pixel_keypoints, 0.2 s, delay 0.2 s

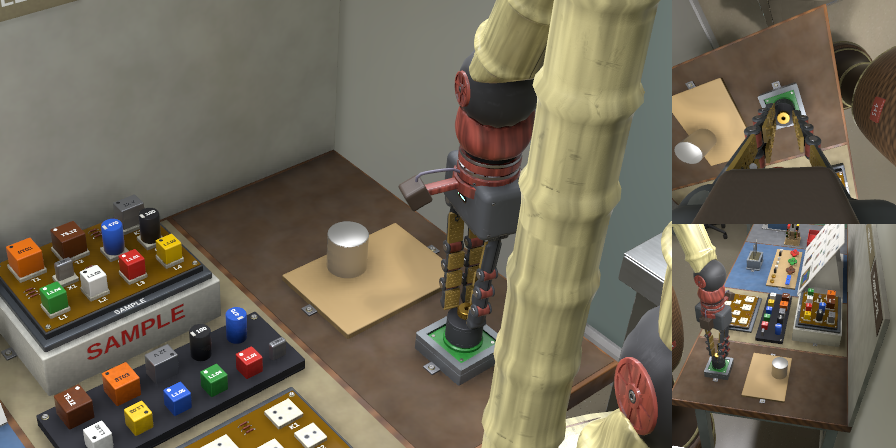R 148 85 1245, -3 79 61, 37 58 -73, 27. Camera 1744, 3 -79 -61

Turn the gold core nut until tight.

R643484500611606490653619511
